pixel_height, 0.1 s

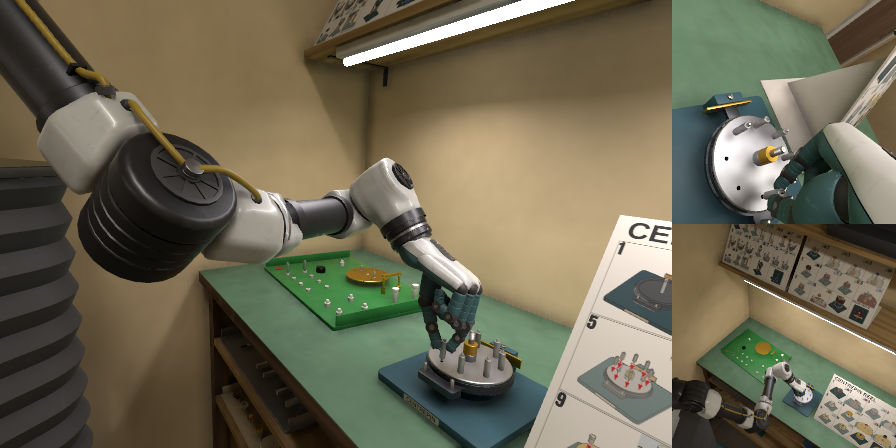R 154 243 466, -8 98 -18, 90 0 -44, 0, tips 15 38 124, 16 57 125, 7 45 64, -10 42 57, -22 41 52. Base. Camera 323, 1 19 98, 100 -4 0

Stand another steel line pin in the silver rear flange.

R443343075500500500501t501506498i501493498m500500500r500500501l501500500 B500500500
